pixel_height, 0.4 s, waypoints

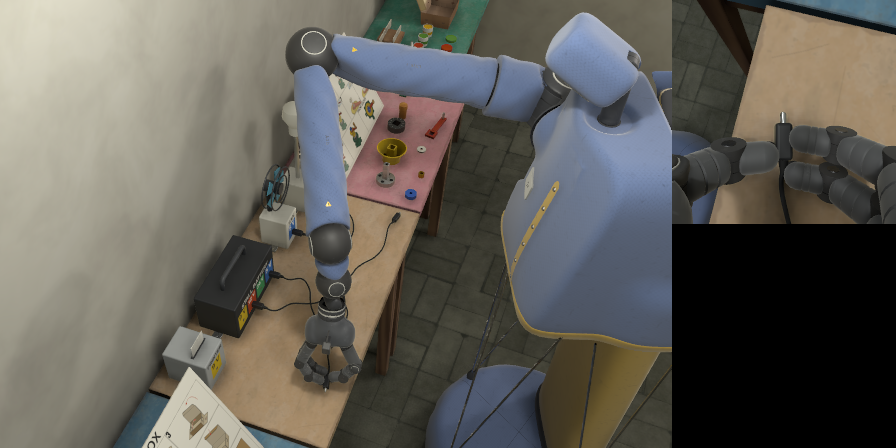R -17 1467 892, -6 94 -34, -98 0 18, 5, tips 0 -16 159, 15 13 161, -15 11 160. Base. Camera 1501, 0 73 69, 100 0 0

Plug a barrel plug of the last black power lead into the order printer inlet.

R316370060490533503495t500511494i500488494m500492496 B500500500
